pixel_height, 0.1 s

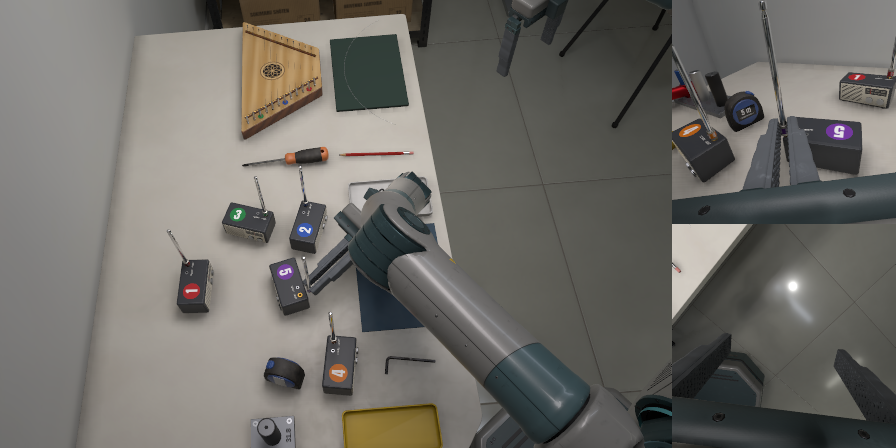R 363 914 946, 0 100 0, 77 0 64, 128. L -88 1048 480, -74 26 -62, -65 0 76, 10. Camera 1126, -4 86 51, 100 4 0

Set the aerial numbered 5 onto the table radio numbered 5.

R525052212500500500500 L304284077500501500490
